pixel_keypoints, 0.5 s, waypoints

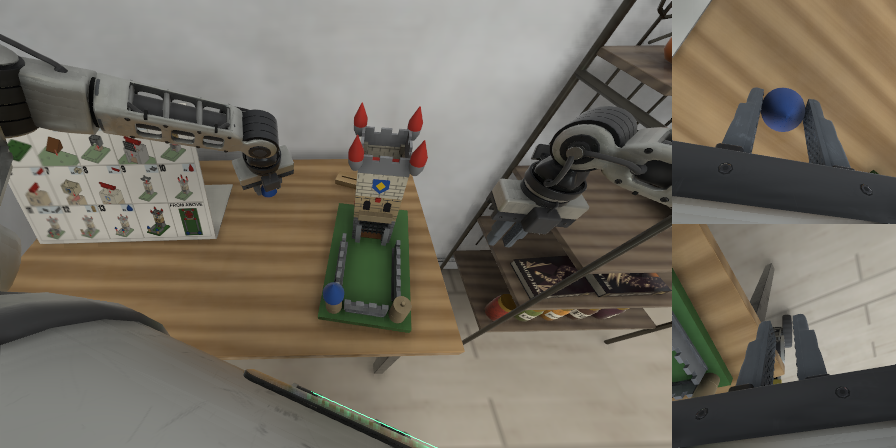R 304 27 465, 0 61 79, 99 12 -10, 18. L -165 -90 609, -18 27 95, 89 -36 28, 37. Base. Head 20 53. Camera 519, 0 -61 -79

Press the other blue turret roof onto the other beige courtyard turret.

R704451501 L480486246486509293476512315 B500500500 E499500
